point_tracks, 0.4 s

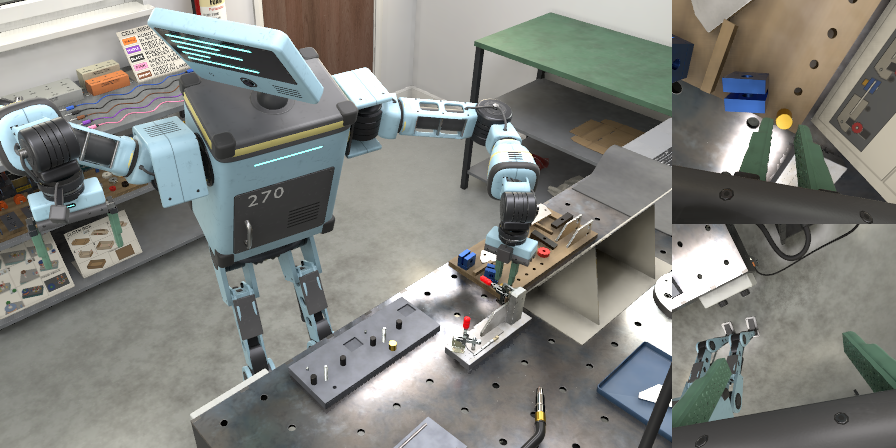R -438 44 1132, 2 80 59, -88 30 -37, 110. L 414 130 1600, 1 81 59, 82 33 -47, 22. Base. Camera 1125, -2 -80 -59
0: (63.8, 190.9, 1.060)
1: (119.8, 237.2, 1.156)
2: (43.0, 260.6, 1.107)
10: (511.2, 237.1, 1.529)
11: (512.2, 279.1, 1.590)
12: (496.0, 272.7, 1.610)
base: (0.000, 0.000, 0.000)

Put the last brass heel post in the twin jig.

0: (63.8, 191.0, 1.060)
1: (119.9, 237.3, 1.156)
2: (43.1, 260.7, 1.107)
10: (510.0, 243.8, 1.541)
11: (511.1, 285.3, 1.602)
12: (495.0, 278.9, 1.623)
